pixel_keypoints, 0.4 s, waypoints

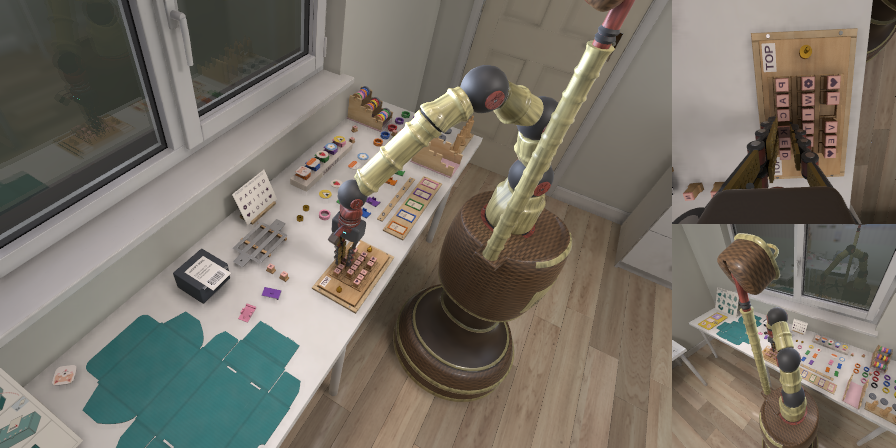R 28 111 1320, -6 69 72, 85 42 -33, 17. Base. Camera 1085, 7 -69 -72

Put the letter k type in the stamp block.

R511516506502548507514558505 B500500500
